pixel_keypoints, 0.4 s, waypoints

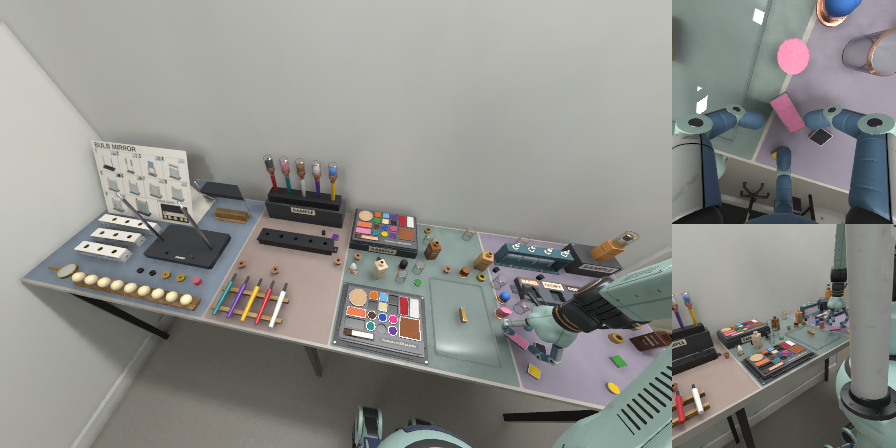R 518 315 624, -5 65 76, 95 27 -17, 47, tips 0 -32 133, 28 16 133, -27 15 132. Base. Camera 713, 0 -66 -75

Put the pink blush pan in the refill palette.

R707653544662665538690679537t500501500i500500500m500499500 B500500500
